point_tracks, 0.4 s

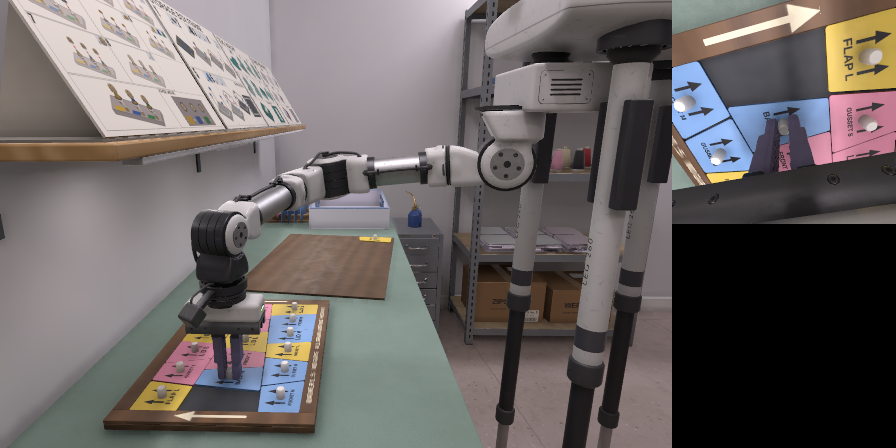R -167 230 675, 1 97 24, -100 0 4, 12. Base. Camera 410, -1 -97 -23
0: (223.8, 297.9, 0.646)
1: (238.8, 368.9, 0.674)
2: (219.0, 368.6, 0.675)
base: (0.000, 0.000, 0.000)

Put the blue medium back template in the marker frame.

0: (223.7, 298.5, 0.646)
1: (243.3, 369.5, 0.674)
2: (214.7, 369.0, 0.676)
